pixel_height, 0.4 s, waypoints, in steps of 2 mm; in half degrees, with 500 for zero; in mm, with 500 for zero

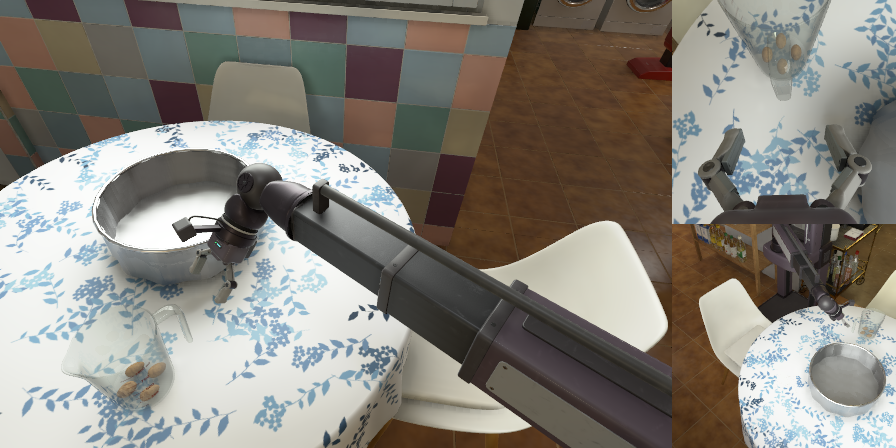R -207 550 413, -49 75 -45, -68 0 74, 70. Camera 1435, 1 69 72, 100 -2 0

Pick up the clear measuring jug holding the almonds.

R208297428499500501500
